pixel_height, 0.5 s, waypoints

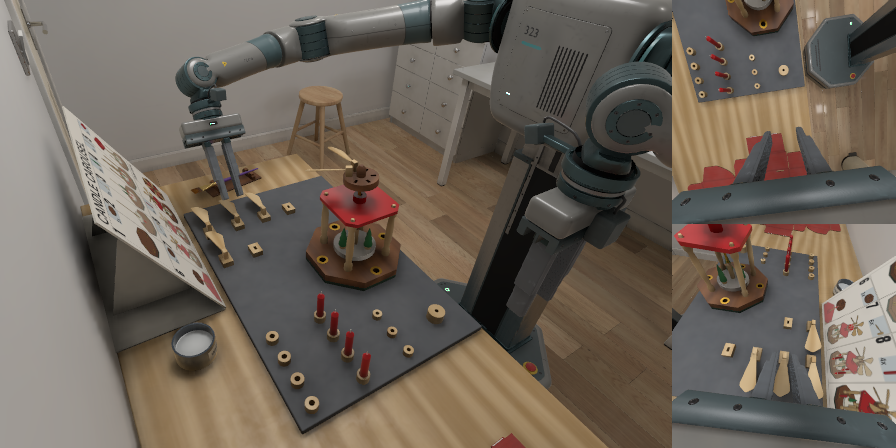R -202 533 768, 32 80 -51, -85 0 -53, 22. L 282 397 367, 0 100 -1, 85 1 53, 45. Base. Camera 622, 4 62 78, 100 -6 0

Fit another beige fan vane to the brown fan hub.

R236210056500499500499 L531296224 B500500500
